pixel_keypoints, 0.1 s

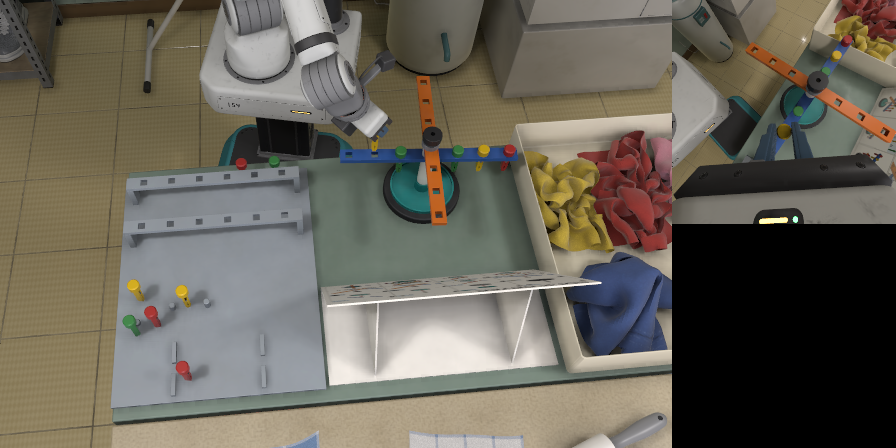R 72 -179 1237, 38 16 91, 65 65 -39, 21. Camera 1208, 1 -50 -87

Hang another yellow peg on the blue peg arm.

R516322504536348501543358507
